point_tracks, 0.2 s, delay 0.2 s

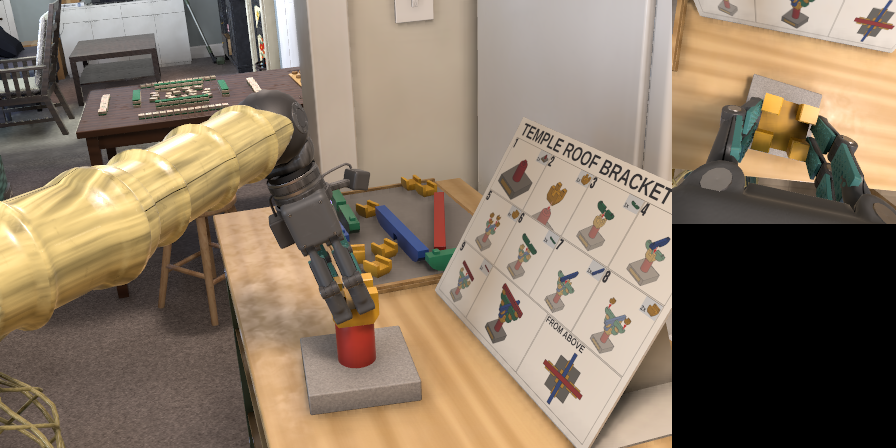R 14 85 940, 39 84 38, 12 36 -93, 62. Camera 560, -7 -92 -38
0: (307.7, 209.4, 0.894)
1: (342.1, 276.5, 0.978)
2: (350.7, 305.7, 0.902)

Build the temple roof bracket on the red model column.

0: (307.1, 206.0, 0.893)
1: (341.2, 272.4, 0.979)
2: (350.5, 304.0, 0.896)
